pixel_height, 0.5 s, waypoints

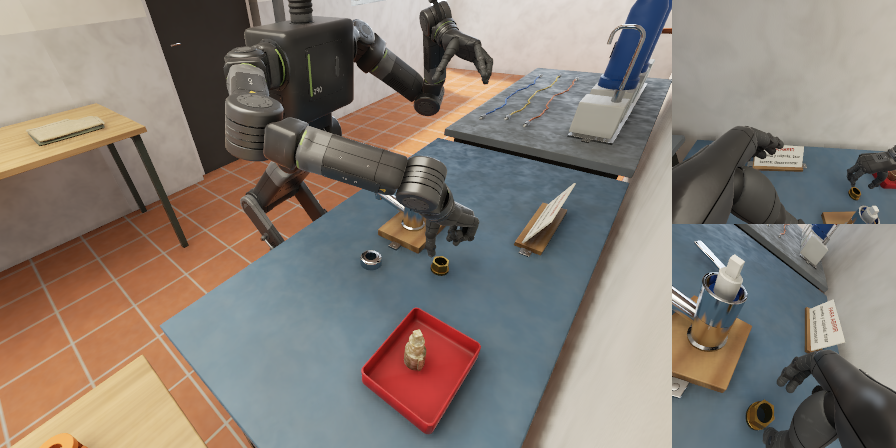R 196 472 535, 0 100 0, 82 0 57, 50, tips 15 14 124, 24 79 125, 7 79 125, -10 40 66, -22 39 59. L 299 224 896, -29 67 -68, -87 11 48, 96, tips 15 12 123, 21 -106 124, 4 -106 125, -13 -107 122, -28 -104 102. Base. Camera 546, -4 60 80, 100 7 0

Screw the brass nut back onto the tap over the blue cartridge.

R440255041500501500495t500506500i499497500m500498500r500500499l500500500 L459075322 B500500500
